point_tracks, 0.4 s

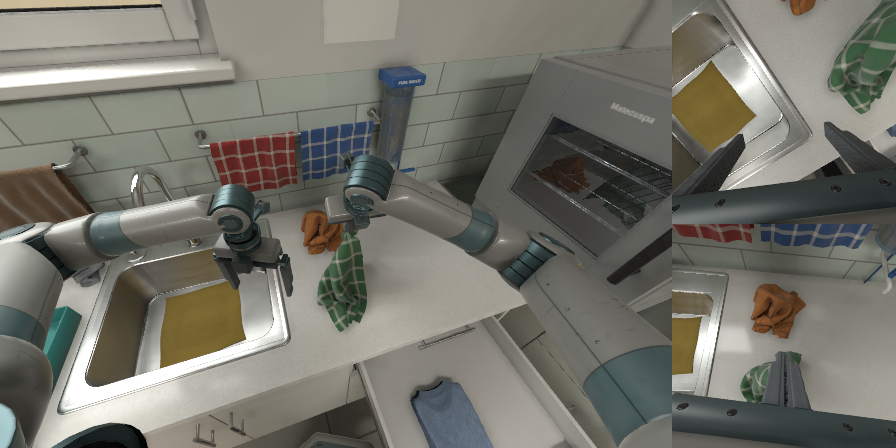R 32 6 679, -8 30 95, 98 -16 14, 1. L -184 156 649, 0 71 71, 99 10 -10, 128. Base. Head 8 45. Camera 1629, 0 -71 -71
0: (354.5, 209.4, 0.565)
1: (343.4, 226.0, 0.678)
2: (351.3, 224.7, 0.681)
10: (250.3, 256.0, 0.564)
11: (290.2, 289.3, 0.642)
12: (233.1, 282.1, 0.656)
base: (0.000, 0.000, 0.000)
head: (0.139, 0.784)

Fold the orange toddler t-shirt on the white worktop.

0: (375.6, 192.8, 0.499)
1: (359.0, 203.2, 0.617)
2: (367.2, 202.3, 0.619)
10: (250.3, 256.1, 0.565)
11: (290.2, 289.4, 0.642)
12: (233.1, 282.2, 0.657)
